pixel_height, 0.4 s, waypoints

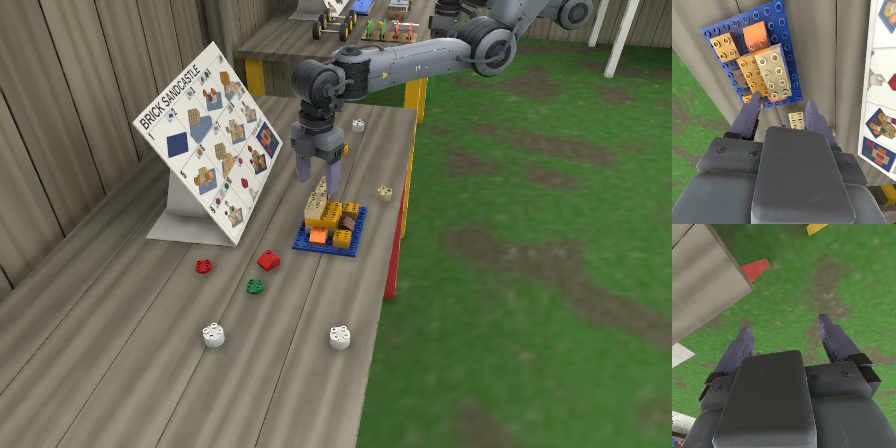R 303 520 1431, 0 100 0, 53 0 85, 94. L -37 568 864, 0 100 0, -80 0 60, 62. Base. Camera 660, 0 62 79, 100 0 0

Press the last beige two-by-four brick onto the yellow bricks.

R441057140 L321166089501585500508 B500500500
